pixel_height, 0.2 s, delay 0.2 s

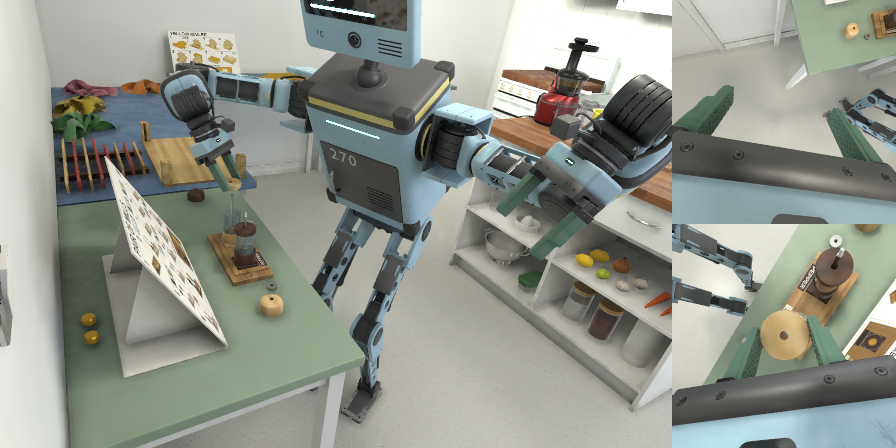R -217 487 1040, 47 87 -12, -28 2 -96, 52. L 302 289 561, -51 86 -3, -6 0 100, 110. Base. Camera 678, 5 49 87, 99 -11 0

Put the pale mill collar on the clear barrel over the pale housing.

R231187181499501500490 L521226389 B500500500
